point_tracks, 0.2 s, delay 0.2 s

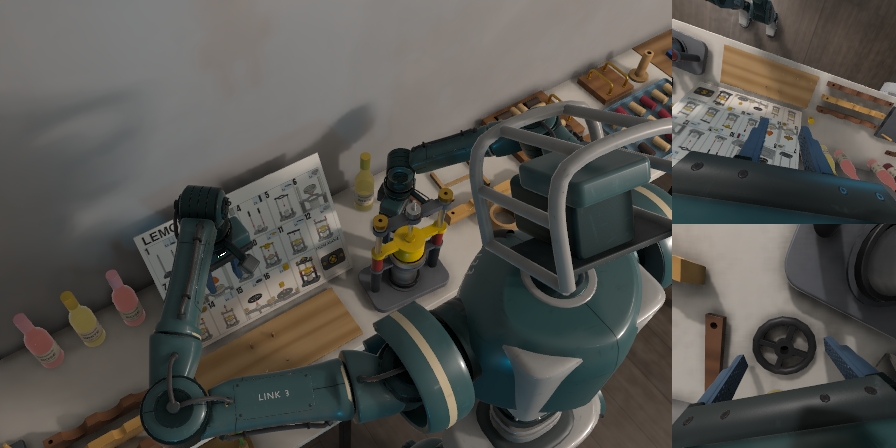R 143 -6 1595, 1 58 81, -43 74 -52, 106. L -196 96 1152, 1 58 81, -81 49 -34, 42. Base. Camera 1321, -1 -58 -81
0: (397.2, 190.0, 1.497)
1: (403.8, 201.9, 1.628)
2: (383.7, 240.2, 1.562)
10: (212.0, 238.8, 1.055)
11: (207.7, 286.6, 1.142)
12: (238.3, 268.4, 1.163)
base: (0.000, 0.000, 0.000)

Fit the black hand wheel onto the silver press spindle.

0: (397.0, 193.9, 1.509)
1: (403.5, 205.4, 1.639)
2: (383.5, 243.5, 1.574)
10: (212.0, 238.8, 1.055)
11: (207.8, 286.6, 1.142)
12: (238.4, 268.4, 1.163)
